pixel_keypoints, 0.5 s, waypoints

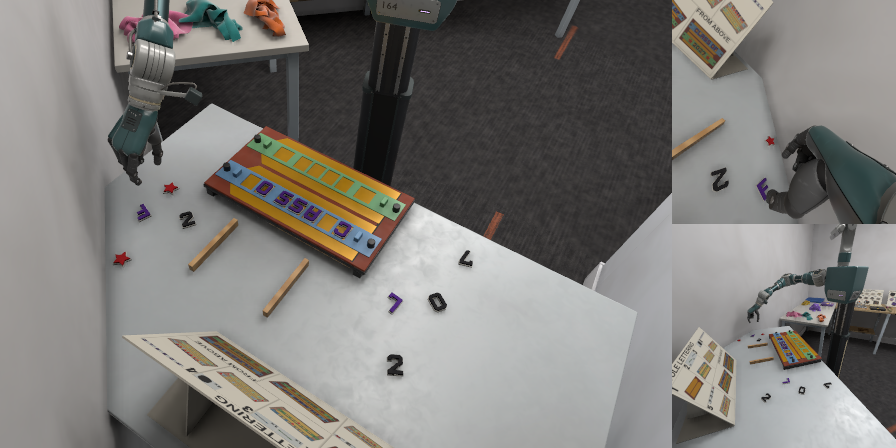R -398 -114 1012, -9 59 80, -41 71 -57, 32, tips 15 14 124, 15 79 125, 7 44 74, -10 40 66, -21 40 59. Base. Camera 886, 6 -60 -79

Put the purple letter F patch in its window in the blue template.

R286366529312422519291430536t500500500i500500500m500500499r500500499l500500500 B500500500
